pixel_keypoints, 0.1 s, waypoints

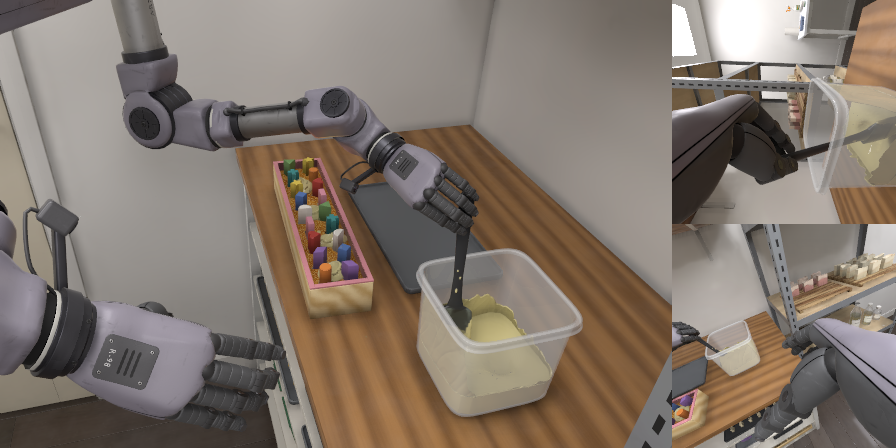R -113 110 547, 23 18 96, 91 30 -28, 96, tips 15 -12 123, 26 105 124, 5 106 125, -16 106 122, -40 102 103. L 182 0 860, 80 56 22, -6 -29 96, 6, tips 15 -32 125, 21 -52 126, 5 -53 126, -11 -50 122, -29 -51 108. Base. Camera 698, 3 -83 -56

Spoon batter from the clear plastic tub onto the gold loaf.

R311675501329643501434709500t500500500 L554423499613489502619498496t500503500i500495500m500496500r500496500l499496500 B500500500
